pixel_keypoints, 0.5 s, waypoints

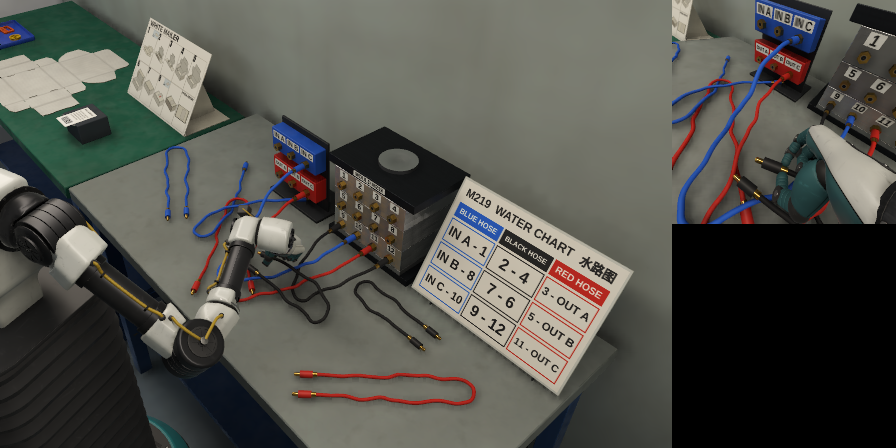R -159 90 1621, -37 63 68, 53 -46 71, 3, tips 17 33 107, 19 57 109, 7 45 63, -10 43 56, -22 42 51. Base. Camera 2010, 1 -77 -64

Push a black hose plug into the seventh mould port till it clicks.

R474512475461547492468545486t503521487i504481486m500500500r500500500l501499500
